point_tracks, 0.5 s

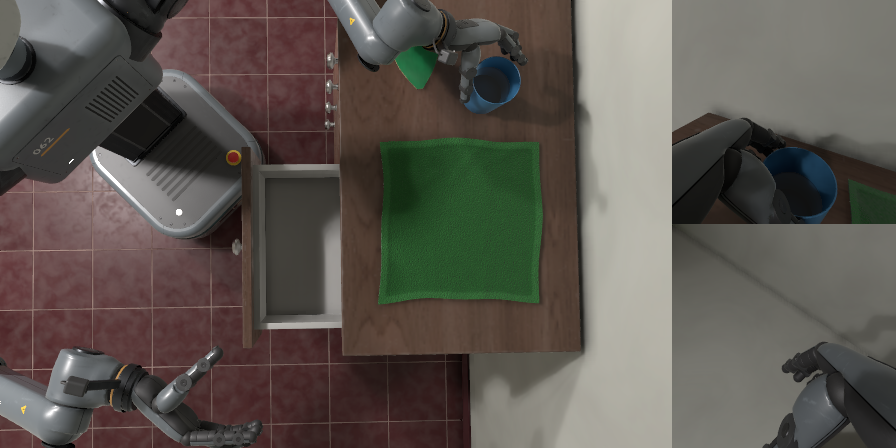R -141 232 777, 91 -40 -7, 40 92 0, 96, tips 17 -13 122, 29 106 124, 6 107 125, -18 107 121. L 273 -260 1012, 40 57 72, -80 61 -4, 96, tips 17 13 122, 29 -106 123, 6 -107 125, -18 -107 121. Camera 2027, 3 -4 -100
0: (151.6, 427.6, 0.785)
1: (213.6, 355.1, 0.777)
2: (248.0, 433.7, 0.777)
3: (0.017, -0.013, 0.122)
4: (0.029, 0.106, 0.124)
5: (0.006, 0.107, 0.125)
6: (-0.018, 0.107, 0.121)
10: (475.2, 19.1, 0.925)
11: (464.4, 94.9, 1.010)
12: (516.2, 55.6, 1.014)
13: (0.017, 0.013, 0.122)
14: (0.029, -0.106, 0.123)
15: (0.006, -0.107, 0.125)
16: (-0.018, -0.107, 0.121)

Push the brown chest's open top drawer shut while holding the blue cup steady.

0: (151.1, 426.5, 0.786)
1: (213.0, 354.1, 0.778)
2: (247.3, 432.6, 0.778)
3: (0.017, -0.011, 0.123)
4: (0.029, 0.104, 0.124)
5: (0.006, 0.104, 0.125)
6: (-0.018, 0.104, 0.121)
10: (475.2, 20.8, 0.928)
11: (464.5, 96.3, 1.012)
12: (516.1, 57.1, 1.017)
13: (0.017, 0.011, 0.123)
14: (0.029, -0.104, 0.124)
15: (0.006, -0.104, 0.125)
16: (-0.018, -0.104, 0.121)
